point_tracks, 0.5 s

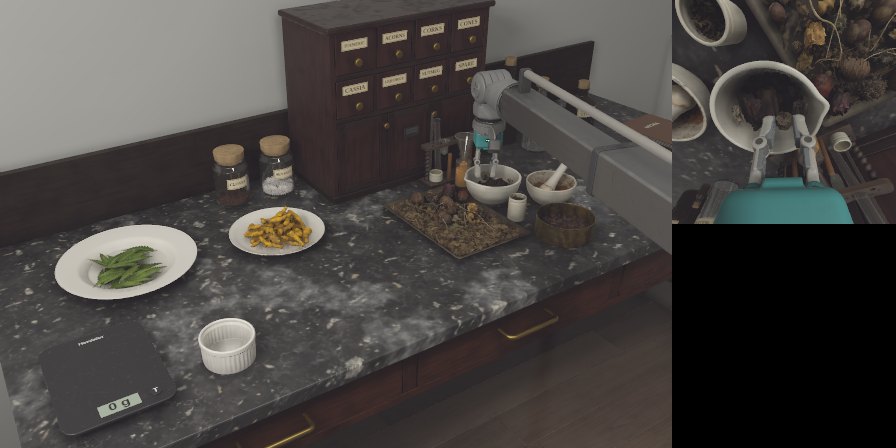R 332 -117 1560, 3 87 49, -100 2 2, 19. Camera 744, -3 -87 -49
0: (488.3, 119.7, 1.501)
1: (492.8, 170.2, 1.560)
2: (475.3, 170.6, 1.561)

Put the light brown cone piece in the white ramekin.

0: (490.3, 95.9, 1.475)
1: (493.9, 148.2, 1.534)
2: (477.7, 148.5, 1.535)
